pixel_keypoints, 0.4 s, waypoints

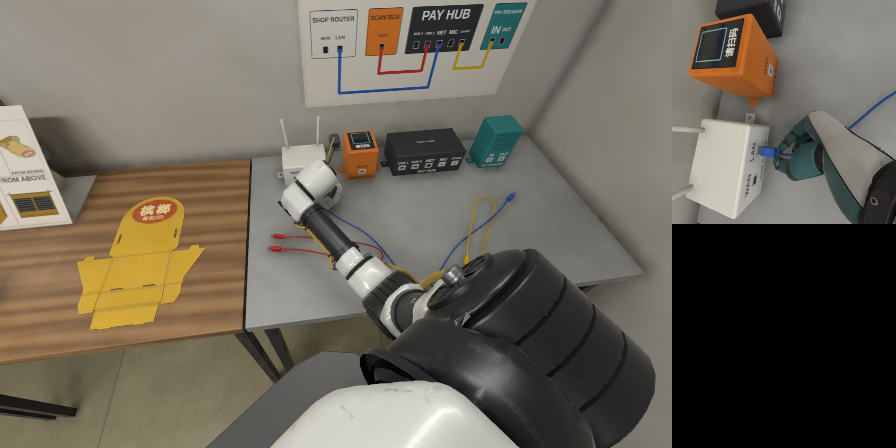R -59 -111 872, -54 -17 83, 76 31 56, 1, tips 15 36 125, 16 59 125, 6 43 74, -10 40 67, -21 39 59. Base. Head -43 52. Camera 662, 1 -61 -79

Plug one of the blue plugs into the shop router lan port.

R497444494477439504480441497t500505500i500496499m500500500r500500499l499500500 B500500500
